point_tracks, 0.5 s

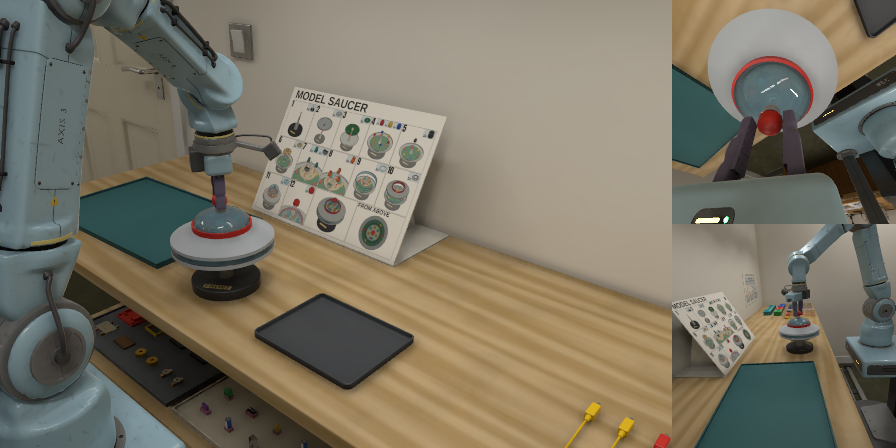R -195 -39 1028, 1 91 41, 30 39 -87, 32. Base. Camera 552, 0 -91 -41
0: (213.3, 130.2, 0.979)
1: (217.4, 194.3, 1.051)
2: (221.5, 205.3, 1.005)
base: (0.000, 0.000, 0.000)

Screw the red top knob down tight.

0: (216.7, 129.3, 0.984)
1: (219.3, 197.0, 1.040)
2: (226.3, 200.0, 1.026)
